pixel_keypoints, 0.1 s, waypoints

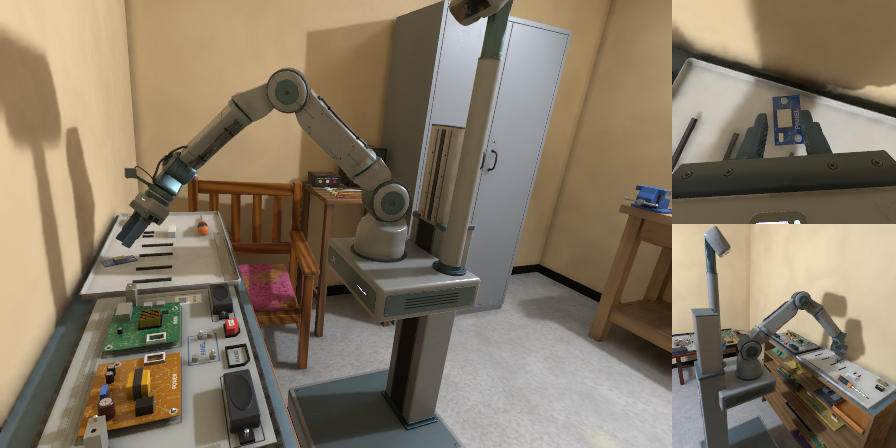R -527 39 917, -53 83 -21, -70 -28 66, 37. Base. Camera 417, 9 -95 -30

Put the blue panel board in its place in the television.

R315476499289540500282530494 B500500500
